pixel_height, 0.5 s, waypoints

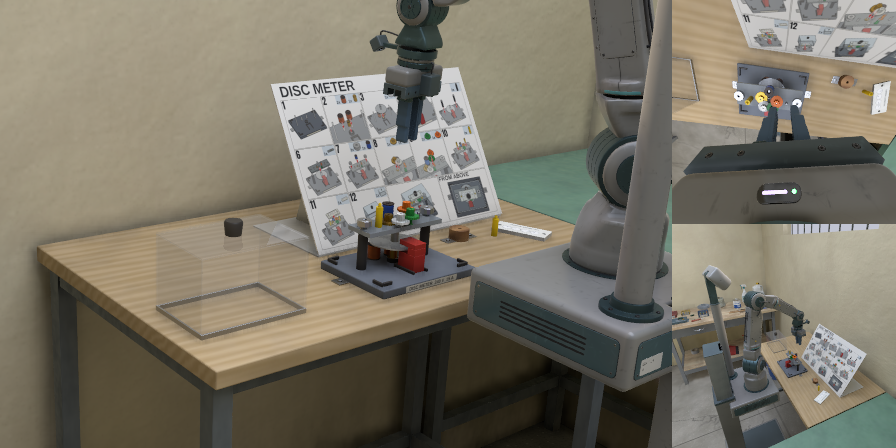R 146 392 1731, -4 100 3, 62 0 79, 18. Base. Camera 631, 2 31 95, 100 -5 0

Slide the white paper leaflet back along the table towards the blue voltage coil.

R436121240505507505500 B500500500
